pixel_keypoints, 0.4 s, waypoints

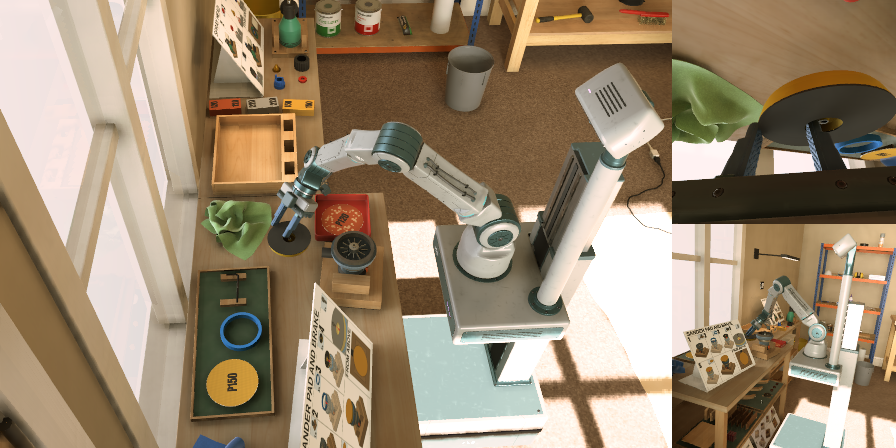R -155 10 1880, -49 81 32, 65 59 -47, 43. Base. Camera 1530, 2 -64 -77

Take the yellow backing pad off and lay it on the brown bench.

R465469519440511518451528521
